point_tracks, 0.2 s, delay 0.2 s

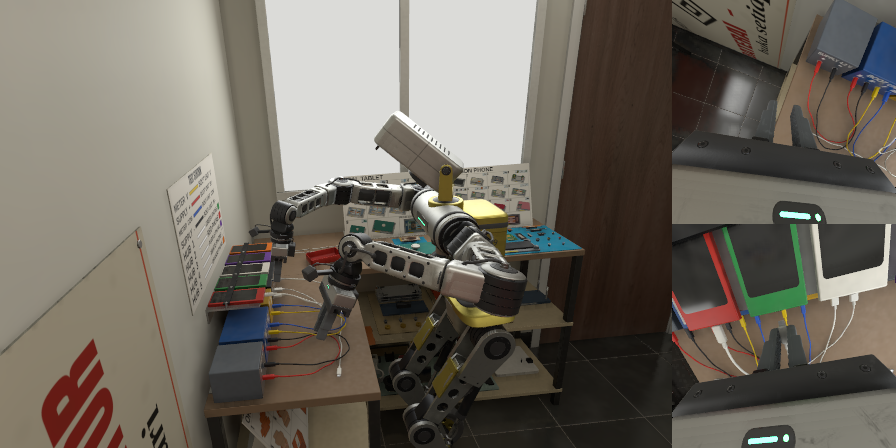R -181 162 1264, -14 93 33, -8 -34 94, 11. L -34 238 916, -37 90 23, -22 -32 92, 21. Base. Camera 740, -6 -94 -34
0: (279.9, 239.6, 1.224)
1: (275.9, 277.7, 1.249)
2: (276.5, 273.2, 1.278)
10: (339.7, 282.9, 0.889)
11: (318.0, 324.4, 0.935)
12: (321.5, 334.6, 0.897)
base: (0.000, 0.000, 0.000)

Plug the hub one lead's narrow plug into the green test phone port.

0: (276.2, 239.8, 1.225)
1: (272.4, 277.1, 1.255)
2: (272.8, 274.1, 1.273)
10: (339.8, 282.9, 0.888)
11: (318.1, 324.4, 0.935)
12: (321.6, 334.6, 0.897)
